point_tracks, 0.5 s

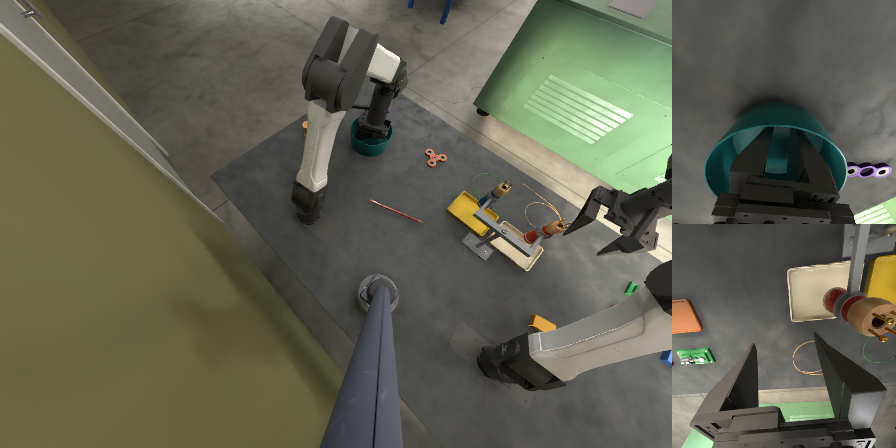R 586 43 527, -4 45 89, -75 -60 27, 75. L 75 -312 796, -9 38 92, 29 -87 39, 21. Camera 622, 0 -40 -92
0: (650.0, 217.1, 0.420)
1: (605.9, 254.3, 0.514)
2: (563.4, 229.0, 0.540)
10: (363.2, 106.2, 0.685)
11: (357.7, 131.1, 0.804)
12: (354.7, 139.4, 0.788)

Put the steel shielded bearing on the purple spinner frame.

0: (649.8, 217.1, 0.420)
1: (605.7, 254.2, 0.514)
2: (563.2, 229.0, 0.540)
10: (373.7, 79.7, 0.620)
11: (367.4, 110.6, 0.738)
12: (365.0, 117.5, 0.728)
